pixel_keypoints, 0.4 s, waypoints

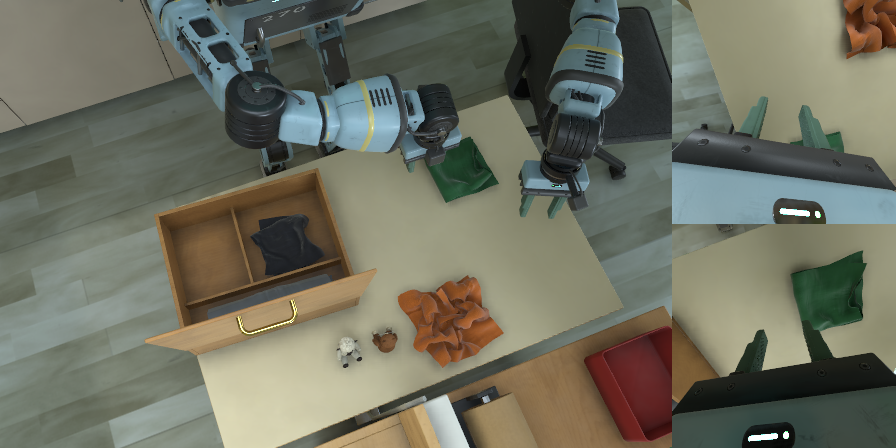R 180 -128 1234, 5 32 94, 95 -32 6, 50. L 398 -26 1187, -2 58 81, -100 -6 2, 45. Base. Camera 2017, 1 -34 -94

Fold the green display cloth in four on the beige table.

R608377550587423545616406545 L717430498681488497714492496 B500500500
